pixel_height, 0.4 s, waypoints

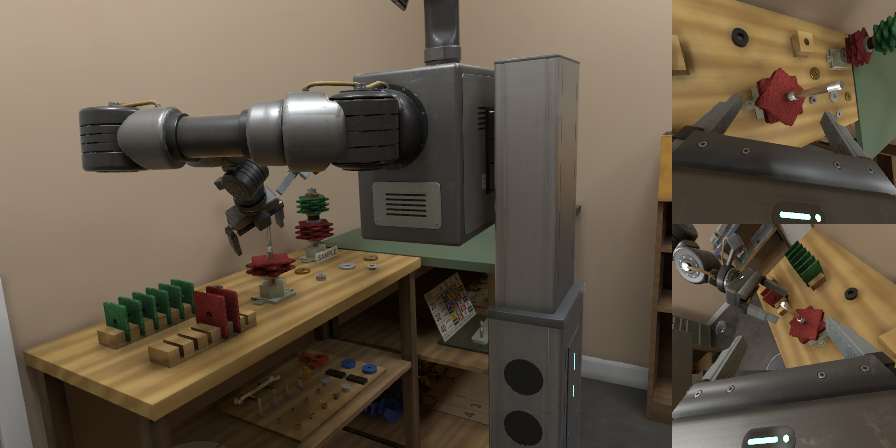R -120 141 1330, -45 57 -69, -59 39 71, 110. L -195 246 1189, -3 73 69, 79 -40 47, 110. Base. Camera 418, -1 19 98, 100 6 0

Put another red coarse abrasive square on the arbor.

R273179293474553437500 L235238184493450430500 B500500500
